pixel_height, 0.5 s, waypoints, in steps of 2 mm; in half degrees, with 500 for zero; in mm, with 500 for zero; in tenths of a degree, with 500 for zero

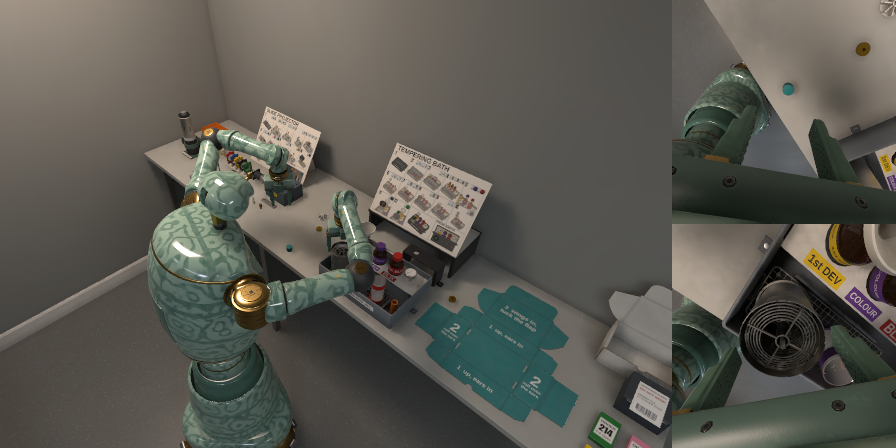R 30 1040 1073, -1 100 0, 99 1 12, 91. L -212 974 1256, 0 100 0, 100 0 7, 54. Base. Camera 2008, 0 65 76, 100 0 0

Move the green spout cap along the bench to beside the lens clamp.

R345264504499496499500 L265189497519447527500 B500500500
